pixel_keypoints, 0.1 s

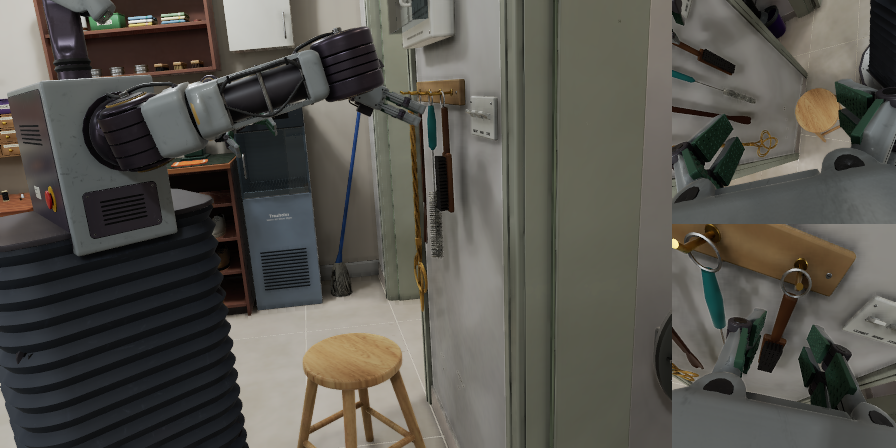R 187 -269 1305, 92 37 15, 6 23 -97, 52. L -224 -236 1535, 62 71 -34, -79 55 -28, 112. Camera 1210, -9 -96 -25

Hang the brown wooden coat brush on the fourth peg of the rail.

R518295497559325496565325496 L398335500402393500440358500
